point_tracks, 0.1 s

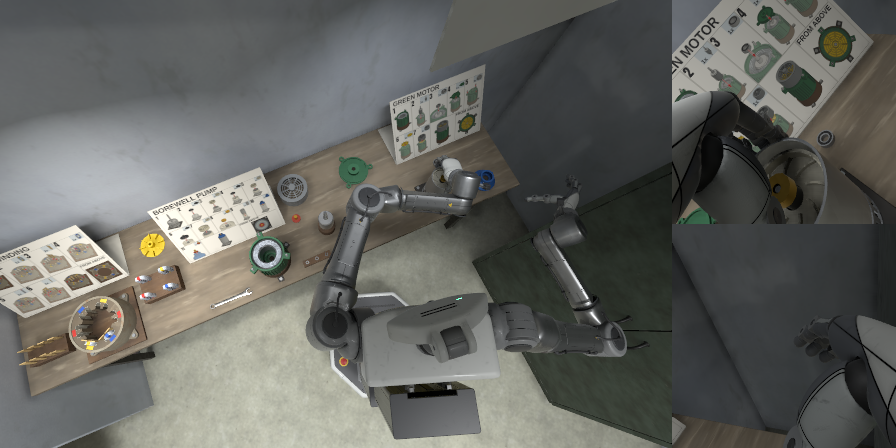R 726 -128 1224, -30 -47 83, 91 -40 10, 104, tips 6 -30 123, 25 134 121, 6 134 122, -11 134 117. L 422 -178 1361, -3 27 96, 6 96 -26, 100, tips 9 10 133, 26 -107 136, 7 -105 136, -12 -102 131. Base. Camera 1436, -1 -28 -96
0: (575.2, 200.3, 1.124)
1: (529.9, 193.0, 1.218)
2: (560.4, 179.0, 1.230)
3: (0.006, -0.030, 0.123)
4: (0.025, 0.134, 0.121)
5: (0.006, 0.134, 0.122)
6: (-0.011, 0.134, 0.117)
10: (456.0, 163.3, 1.245)
11: (447.1, 191.4, 1.345)
12: (442.6, 162.3, 1.377)
13: (0.009, 0.010, 0.133)
14: (0.026, -0.107, 0.136)
15: (0.007, -0.105, 0.136)
16: (-0.012, -0.102, 0.131)
base: (0.000, 0.000, 0.000)

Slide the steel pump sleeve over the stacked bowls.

0: (574.1, 197.0, 1.125)
1: (527.0, 199.1, 1.215)
2: (550.7, 177.1, 1.236)
3: (0.007, -0.019, 0.127)
4: (0.025, 0.122, 0.129)
5: (0.006, 0.123, 0.130)
6: (-0.011, 0.123, 0.126)
10: (455.4, 163.3, 1.247)
11: (446.5, 191.2, 1.347)
12: (442.1, 162.7, 1.379)
13: (0.009, 0.010, 0.132)
14: (0.026, -0.110, 0.135)
15: (0.007, -0.106, 0.136)
16: (-0.012, -0.105, 0.131)
